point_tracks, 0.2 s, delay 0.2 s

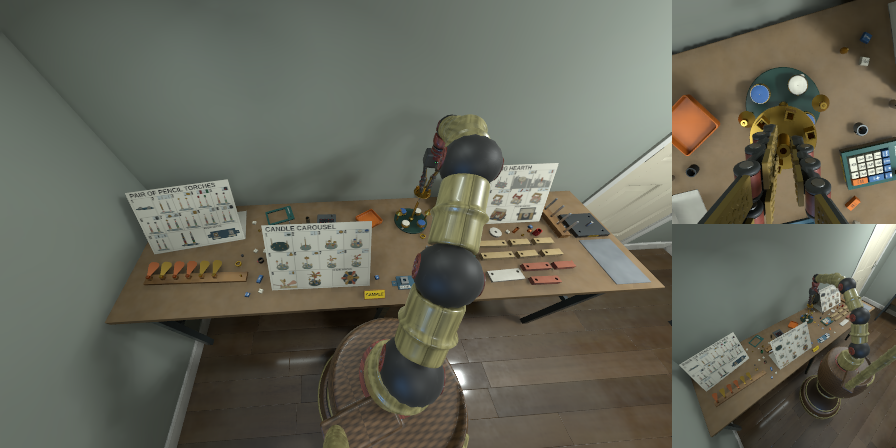R 396 -167 1000, 0 61 79, 99 13 -10, 12. Base. Camera 938, 0 -61 -79
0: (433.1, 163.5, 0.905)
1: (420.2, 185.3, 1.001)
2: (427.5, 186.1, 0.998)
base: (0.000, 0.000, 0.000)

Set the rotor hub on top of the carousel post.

0: (432.5, 165.1, 0.909)
1: (420.1, 186.3, 1.006)
2: (426.4, 187.2, 1.003)
